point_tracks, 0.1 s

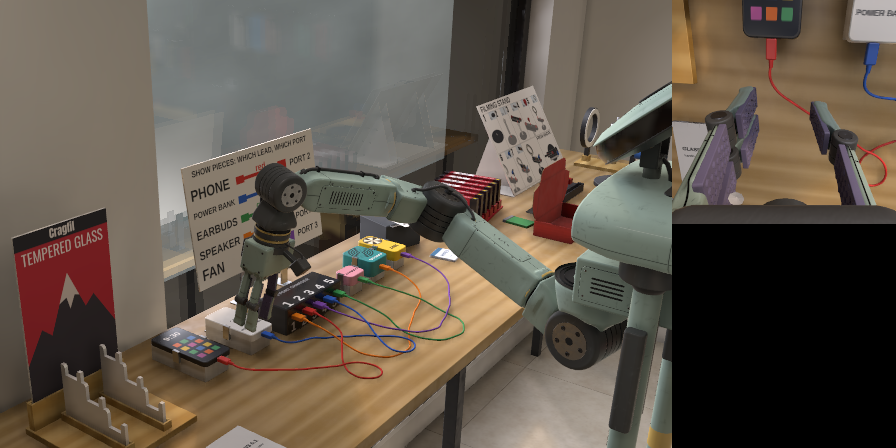R -144 162 1528, -20 91 36, 55 -20 81, 46. Base. Camera 830, 1 -94 -35
0: (267.0, 252.9, 1.485)
1: (243.8, 318.0, 1.501)
2: (266.6, 307.5, 1.555)
base: (0.000, 0.000, 0.000)

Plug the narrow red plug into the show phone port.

0: (299.0, 237.7, 1.470)
1: (264.5, 300.4, 1.481)
2: (289.7, 291.4, 1.545)
